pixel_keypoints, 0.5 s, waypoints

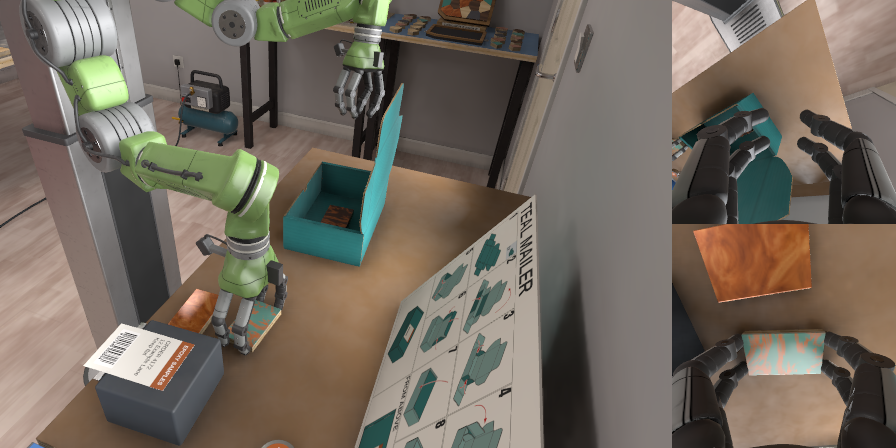R -134 155 768, -6 82 58, 41 -51 76, 85, tips 19 -51 147, 18 50 146, -18 51 146, -18 -50 146. L 48 -264 1109, -12 90 41, 71 -20 67, 34, tips 18 25 146, 18 -25 147, -18 -24 147, -18 25 146. Base. Camera 593, 6 -81 -58

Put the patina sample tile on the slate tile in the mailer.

R413498447400621456432568446t500511500i500481499m500481499r500520499 L527248499527328497513330501t500501501i500500500m500500500r500501500 B500500500
